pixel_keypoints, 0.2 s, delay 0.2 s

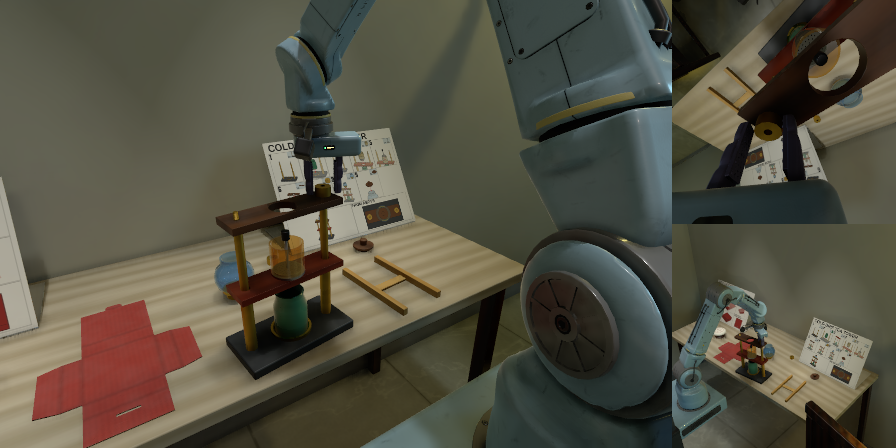R -38 -63 649, 1 91 41, -99 8 -15, 35. Camera 477, -1 -92 -40

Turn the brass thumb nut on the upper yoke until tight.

R480334484490439512473453455
